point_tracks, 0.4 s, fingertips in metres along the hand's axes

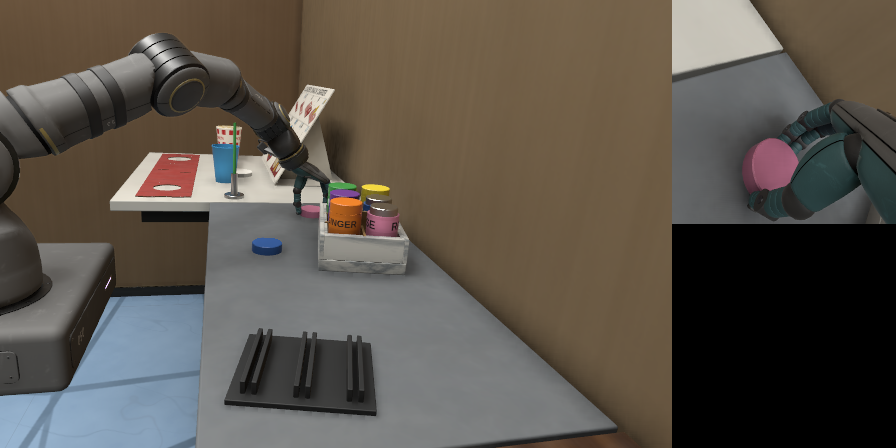R -53 -33 1066, -8 96 28, 91 -5 42, 45, tips 13 11 104, 18 68 105, 4 68 105. Base. Camera 293, 7 -95 -29
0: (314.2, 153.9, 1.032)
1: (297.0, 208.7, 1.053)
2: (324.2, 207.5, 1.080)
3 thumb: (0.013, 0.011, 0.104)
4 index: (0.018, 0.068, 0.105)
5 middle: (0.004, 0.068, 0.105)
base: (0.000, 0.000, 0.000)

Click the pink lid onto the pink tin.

0: (317.0, 132.7, 1.011)
1: (302.3, 188.7, 1.037)
2: (324.3, 188.7, 1.053)
3 thumb: (0.015, 0.042, 0.096)
4 index: (0.018, 0.046, 0.101)
5 middle: (0.003, 0.056, 0.103)
